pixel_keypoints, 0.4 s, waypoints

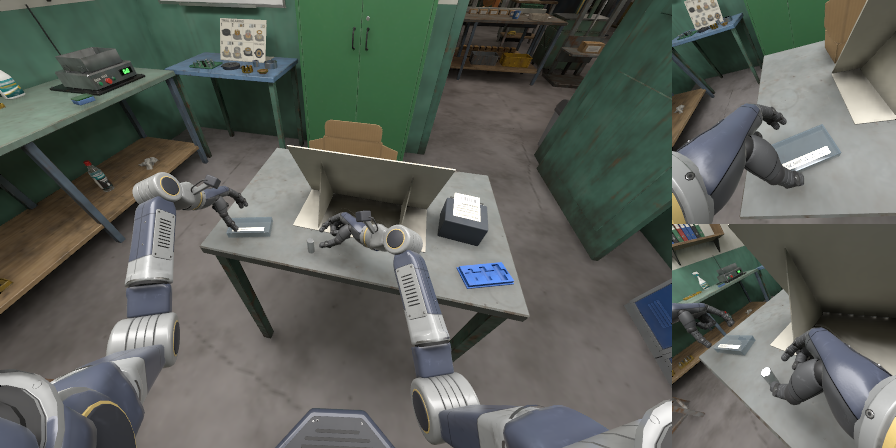R -35 35 696, -81 42 40, -6 -75 66, 23, tips 15 20 124, 15 73 125, 6 44 74, -10 40 66, -21 39 60. L -295 -27 748, 38 63 68, 3 73 -69, 84, tips 15 3 124, 24 -96 125, 6 -96 126, -10 -40 66, -21 -39 60. Base. Camera 594, 0 -69 -73

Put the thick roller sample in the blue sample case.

R525491508489527508488512501t500500500i500499500m500500500r500500500l500500500 L374442500398502504406469496t500500500i500500500m500500500r500500501l501500500 B500500500
